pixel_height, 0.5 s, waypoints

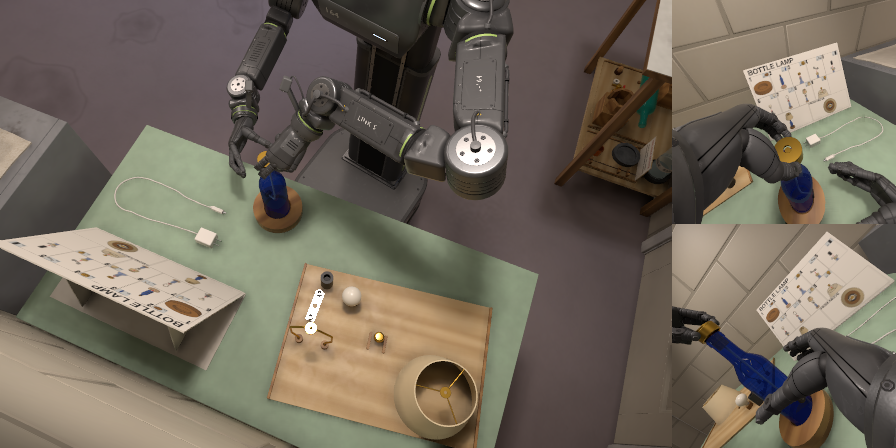R -163 984 581, 68 3 -73, -73 0 -68, 81, tips 13 -9 104, 18 87 105, 3 88 105, -10 88 102, -24 86 87. L -125 862 506, -45 87 21, 43 0 90, 33, tips 12 -16 104, 20 -60 105, 5 -62 105, -8 -36 47, -18 -35 42. Base. Camera 1126, 2 92 39, 100 -2 0

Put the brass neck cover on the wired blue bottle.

R257157143500500500500t500500501i500500500m500501500r500500500l500500500 L266162251500500500484t501489498i499505499m500506498r500500500l500500500
